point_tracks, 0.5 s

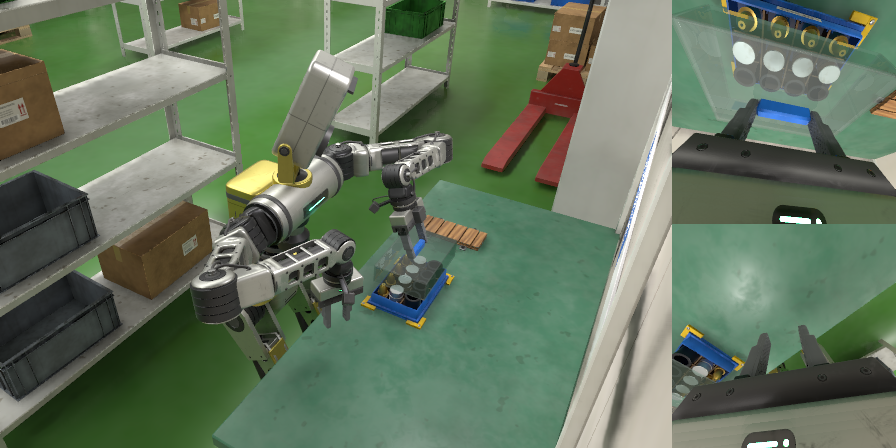R 2 220 1296, -1 82 57, -87 27 -41, 40. L 219 60 1497, 31 87 37, 51 -48 71, 70. Base. Camera 1059, 1 -82 -57
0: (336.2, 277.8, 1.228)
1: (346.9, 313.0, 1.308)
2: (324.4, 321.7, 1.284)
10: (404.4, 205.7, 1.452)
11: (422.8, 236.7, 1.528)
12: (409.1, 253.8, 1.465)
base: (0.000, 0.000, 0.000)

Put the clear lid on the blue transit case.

0: (336.2, 277.7, 1.228)
1: (346.9, 312.9, 1.308)
2: (324.4, 321.7, 1.284)
10: (400.4, 209.7, 1.461)
11: (417.9, 241.4, 1.534)
12: (405.8, 256.5, 1.478)
